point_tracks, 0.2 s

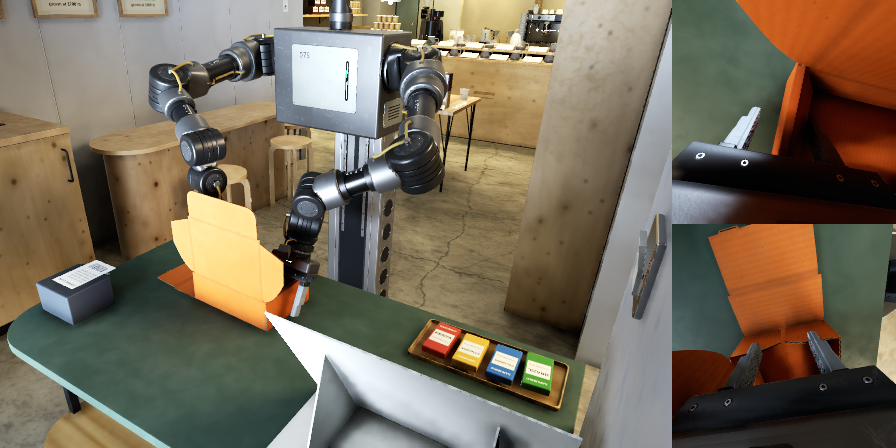R -307 83 1222, -1 91 42, 54 -34 77, 65. L -123 189 1111, -27 96 5, -83 -26 49, 65. Base. Camera 672, 2 -91 -42
0: (209.8, 212.4, 1.172)
1: (201.8, 262.5, 1.190)
2: (226.3, 249.3, 1.255)
10: (295.5, 254.8, 1.106)
11: (267.7, 298.5, 1.132)
12: (296.3, 310.9, 1.091)
base: (0.000, 0.000, 0.000)

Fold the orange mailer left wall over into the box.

0: (210.6, 216.9, 1.178)
1: (202.6, 266.5, 1.197)
2: (226.7, 253.3, 1.261)
10: (295.3, 257.8, 1.107)
11: (268.0, 301.5, 1.133)
12: (296.4, 313.8, 1.092)
